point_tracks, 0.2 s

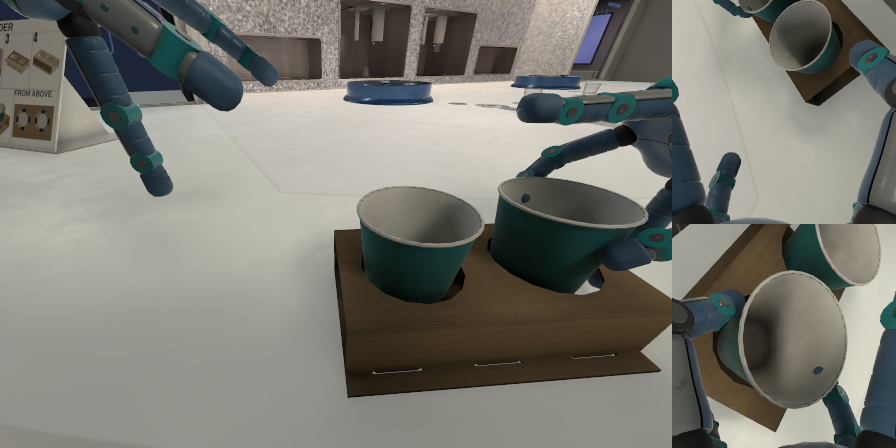R 163 -5 188, -76 58 28, -9 -52 85, 67, tips 0 -41 122, 90 0 114, 0 39 121, -93 0 112. L -52 -86 150, 76 51 39, 8 53 -84, 104, tips 0 59 123, 95 0 110, 0 -58 124, -96 0 109. Base. Head 0 31. Camera 1126, 0 -85 -52
0: (766.1, 96.4, 0.154)
1: (624.1, 253.8, 0.151)
2: (520.6, 191.4, 0.225)
3: (0.000, -0.041, 0.122)
4: (0.090, 0.000, 0.114)
5: (0.000, 0.039, 0.121)
6: (-0.093, 0.000, 0.112)
10: (-28.3, -151.1, 0.103)
11: (209.5, 80.7, 0.098)
12: (261.9, 69.5, 0.203)
13: (0.000, 0.059, 0.123)
14: (0.095, 0.000, 0.110)
15: (0.000, -0.058, 0.124)
16: (-0.096, 0.000, 0.109)
base: (0.000, 0.000, 0.000)
head: (0.001, 0.549)

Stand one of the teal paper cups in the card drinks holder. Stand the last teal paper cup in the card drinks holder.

0: (756.2, 110.4, 0.158)
1: (614.1, 262.5, 0.156)
2: (519.1, 200.5, 0.227)
3: (0.000, -0.039, 0.122)
4: (0.093, 0.000, 0.112)
5: (0.000, 0.037, 0.122)
10: (-29.7, -152.3, 0.103)
11: (208.4, 80.0, 0.097)
12: (261.5, 69.1, 0.203)
13: (0.000, 0.060, 0.123)
14: (0.097, 0.000, 0.108)
15: (0.000, -0.059, 0.124)
base: (0.000, 0.000, -0.001)
head: (-0.001, 0.547)
